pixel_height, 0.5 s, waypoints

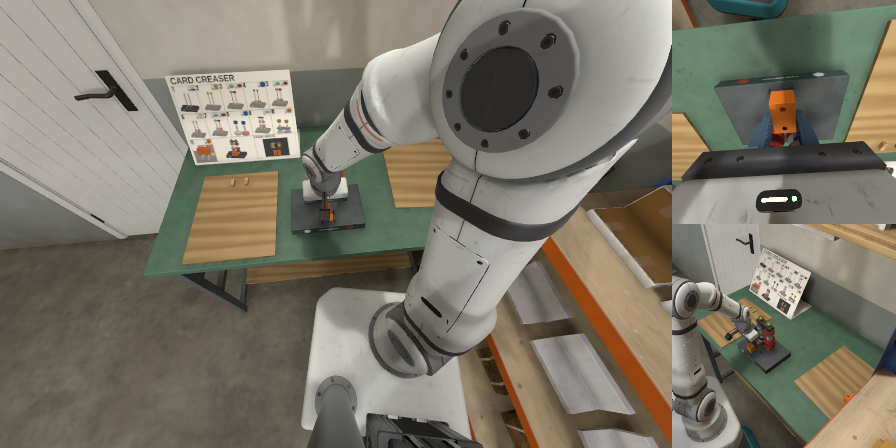R -29 540 396, -2 98 20, -99 1 -11, 32. Base. Camera 646, 0 85 53, 100 0 0

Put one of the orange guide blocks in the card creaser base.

R320206102500500500468 B500500500
